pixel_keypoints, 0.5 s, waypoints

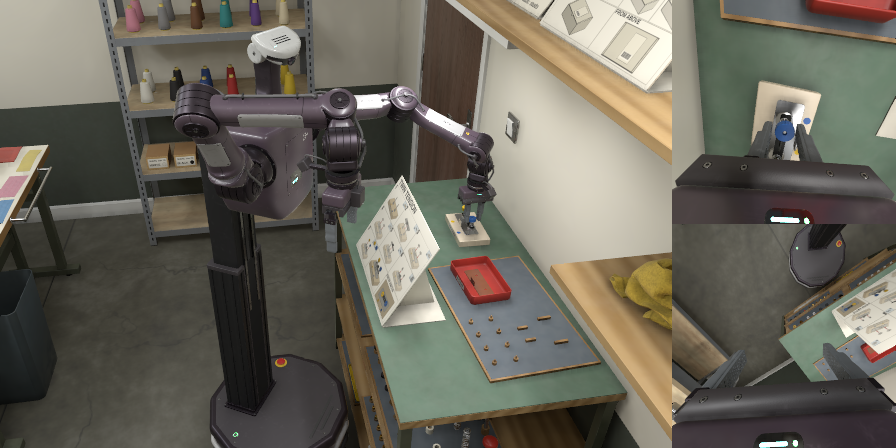R 14 16 1330, 1 84 55, 36 -51 78, 110. L 472 -22 2128, 1 84 55, -97 13 -19, 33. Base. Camera 1238, -1 -84 -55

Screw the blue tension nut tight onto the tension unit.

R505437500 L639444500635496492635483508 B500500500
